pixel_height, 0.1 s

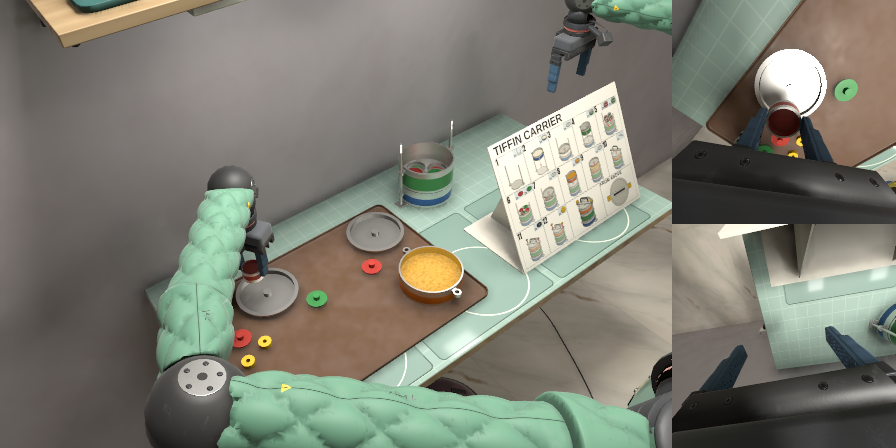R 528 706 1276, 0 100 0, -79 0 -62, 110. L -240 830 801, 0 100 1, 92 0 -40, 46. Base. Camera 946, -5 67 74, 100 8 0

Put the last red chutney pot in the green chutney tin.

R566077240 L270248130500506500490 B500500500
